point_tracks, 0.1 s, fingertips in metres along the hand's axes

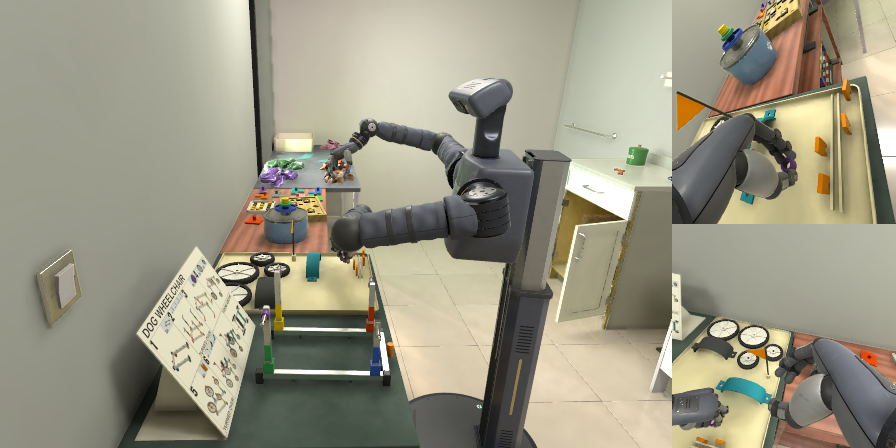R 12 -182 1644, -5 98 -17, -100 -4 7, 27, tips 15 25 125, 24 68 125, 6 67 125, -10 40 66, -22 39 60. L 35 122 1575, -1 94 35, 55 30 -78, 11, tips 15 -33 125, 24 -57 126, 6 -60 125, -9 -40 59, -21 -40 53. Base. Camera 1523, 1 -94 -35
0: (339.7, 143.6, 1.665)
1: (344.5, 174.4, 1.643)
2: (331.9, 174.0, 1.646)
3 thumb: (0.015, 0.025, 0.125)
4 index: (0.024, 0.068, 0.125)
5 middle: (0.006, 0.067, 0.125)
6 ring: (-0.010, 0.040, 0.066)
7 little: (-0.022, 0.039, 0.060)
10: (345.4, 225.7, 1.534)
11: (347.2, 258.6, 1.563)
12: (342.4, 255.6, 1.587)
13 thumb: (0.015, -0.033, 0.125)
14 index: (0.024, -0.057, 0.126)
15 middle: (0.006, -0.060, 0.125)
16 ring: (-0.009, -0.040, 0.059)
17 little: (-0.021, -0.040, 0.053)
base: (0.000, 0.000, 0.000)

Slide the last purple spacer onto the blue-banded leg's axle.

0: (339.7, 143.6, 1.665)
1: (344.5, 174.4, 1.642)
2: (331.8, 174.0, 1.646)
7 little: (-0.021, 0.039, 0.060)
10: (345.5, 224.8, 1.533)
11: (346.4, 257.2, 1.567)
12: (343.2, 255.2, 1.582)
13 thumb: (0.017, -0.047, 0.121)
14 index: (0.022, -0.050, 0.123)
15 middle: (0.006, -0.054, 0.122)
16 ring: (-0.009, -0.040, 0.057)
17 little: (-0.021, -0.041, 0.052)
